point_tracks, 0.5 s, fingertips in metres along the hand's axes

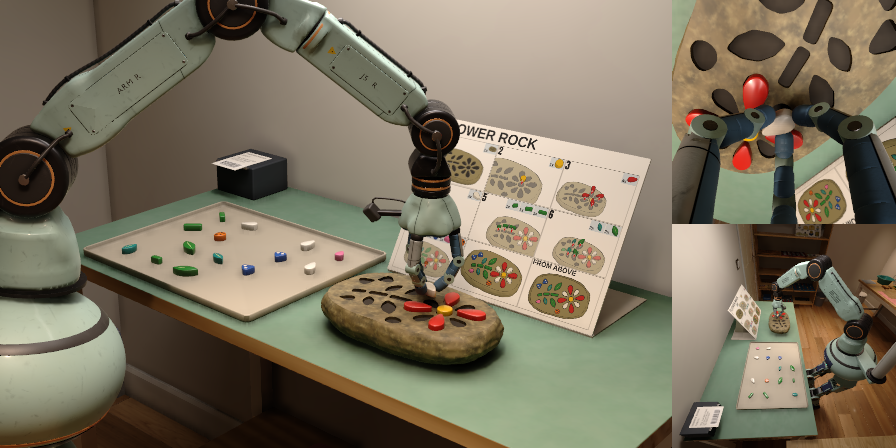R 144 91 1642, 0 94 35, 56 -29 78, 18, tips 0 -17 147, 15 8 146, -15 9 147. Base. Camera 753, 0 -94 -35
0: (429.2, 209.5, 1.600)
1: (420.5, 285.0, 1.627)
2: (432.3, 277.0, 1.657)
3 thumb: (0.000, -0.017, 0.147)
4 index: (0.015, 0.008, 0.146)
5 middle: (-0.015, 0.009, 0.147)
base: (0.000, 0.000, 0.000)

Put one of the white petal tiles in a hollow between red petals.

0: (431.9, 212.9, 1.598)
1: (426.1, 286.9, 1.632)
2: (433.3, 281.9, 1.650)
3 thumb: (0.000, -0.014, 0.145)
4 index: (0.010, 0.007, 0.144)
5 middle: (-0.011, 0.005, 0.145)
